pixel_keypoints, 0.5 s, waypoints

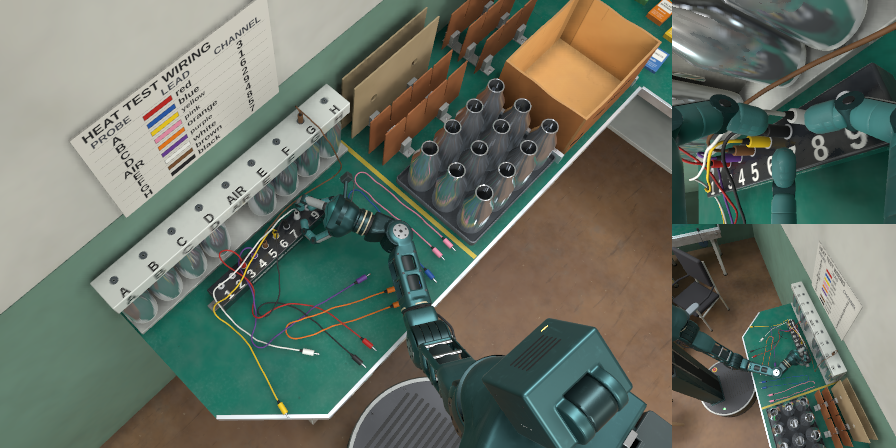R -82 -30 1554, -82 -11 57, 45 50 74, 30, tips 0 -21 136, 21 12 137, -21 12 137. Base. Camera 1505, 1 -39 -92

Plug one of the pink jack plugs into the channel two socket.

R541478477509484510523497495t500500500i497498500m503498499 B500500500
